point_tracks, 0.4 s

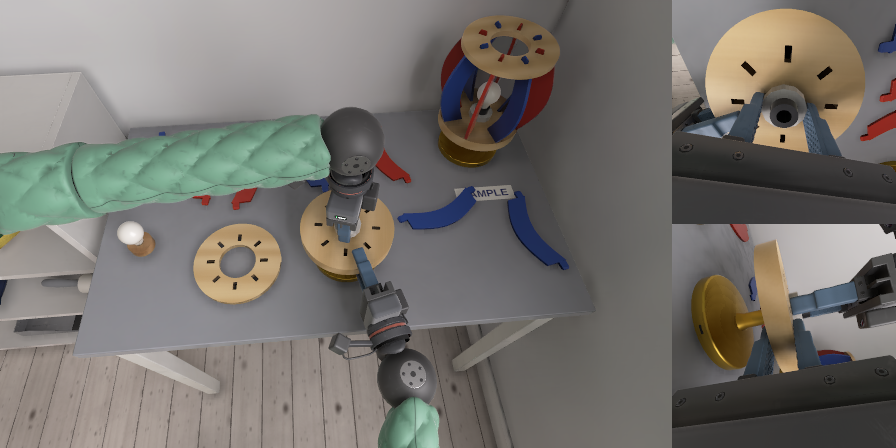R 40 62 670, -31 -82 48, 0 -50 -86, 22. L 22 -1 680, 1 51 86, 24 -83 50, 46. Base. Camera 697, 0 -51 -86
0: (383.6, 322.7, 0.613)
1: (357.3, 263.2, 0.688)
2: (358.6, 253.1, 0.652)
10: (348.6, 181.5, 0.577)
11: (351.2, 207.2, 0.696)
12: (342.8, 238.0, 0.664)
base: (0.000, 0.000, 0.000)

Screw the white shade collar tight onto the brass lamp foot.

0: (383.2, 322.6, 0.613)
1: (357.3, 261.0, 0.680)
2: (357.8, 256.0, 0.663)
10: (348.1, 181.1, 0.577)
11: (361.4, 214.9, 0.687)
12: (330.7, 228.7, 0.673)
